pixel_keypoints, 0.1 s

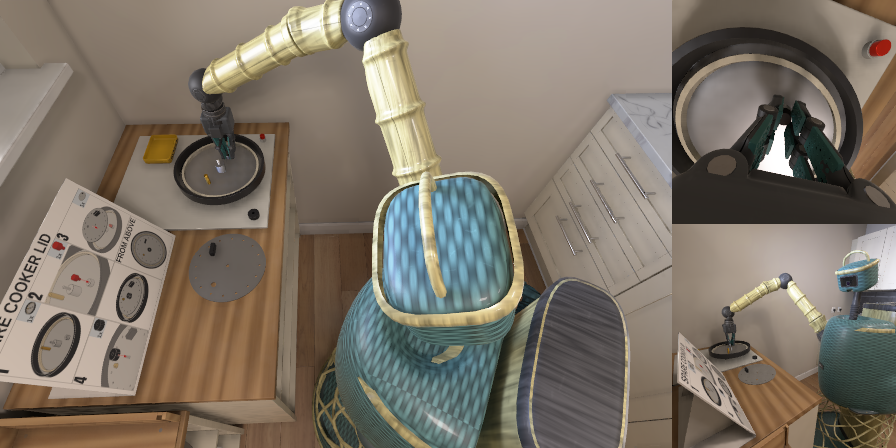R -345 -237 1102, -1 55 84, 100 -2 3, 13. Base. Camera 1672, 1 -55 -84

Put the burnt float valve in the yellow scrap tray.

R382343500389388500395388500 B500500500
